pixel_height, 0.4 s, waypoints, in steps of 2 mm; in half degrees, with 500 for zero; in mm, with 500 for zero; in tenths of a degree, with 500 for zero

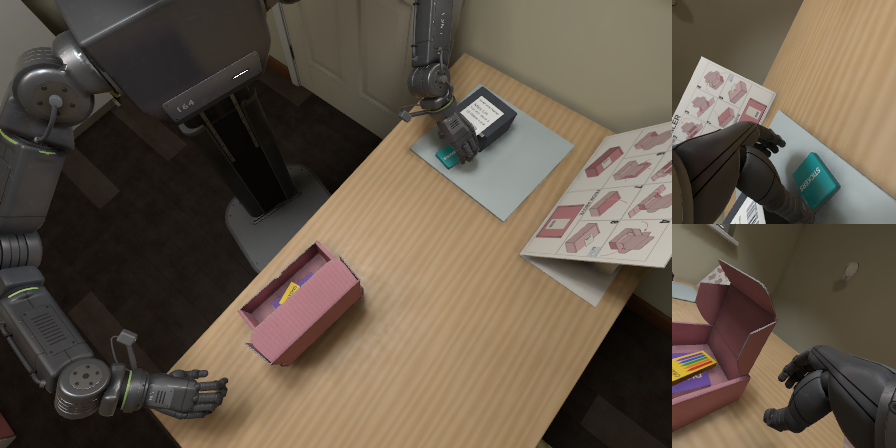R -290 719 -27, 34 93 16, 90 -28 -32, 36, tips 13 15 105, 17 64 105, 3 63 105, -10 64 102, -23 66 92. L 229 820 508, 21 97 14, -55 0 83, 76, tips 13 6 104, 18 -83 105, 3 -83 105, -10 -84 102, -24 -83 88. Base. Camera 1669, -8 93 35, 100 8 0

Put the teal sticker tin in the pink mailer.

R211378475500500500501t501501500i500500500r500500500l500500500 L448154402500497500499t500500500m500500500r500500500l500500500 B500500500
